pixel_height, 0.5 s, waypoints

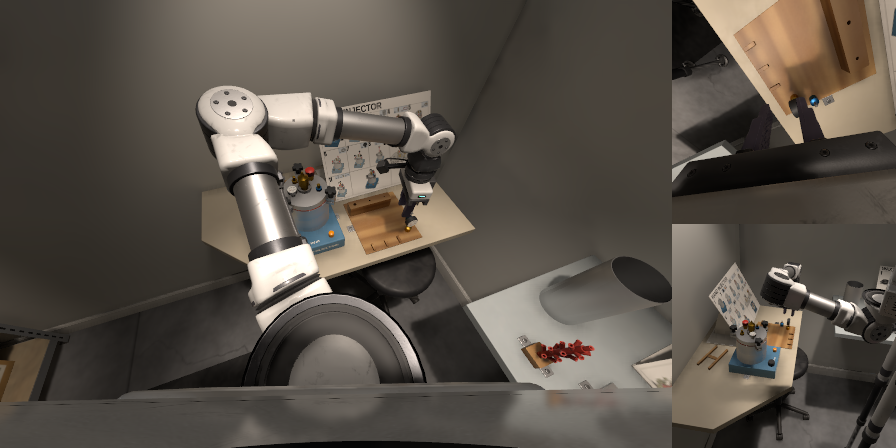R 192 488 399, -1 100 -1, -4 0 100, 33. Base. Head -1 55. Camera 626, 0 82 57, 100 0 0

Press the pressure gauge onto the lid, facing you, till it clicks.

R415211100500468499500 B500500500 E500500
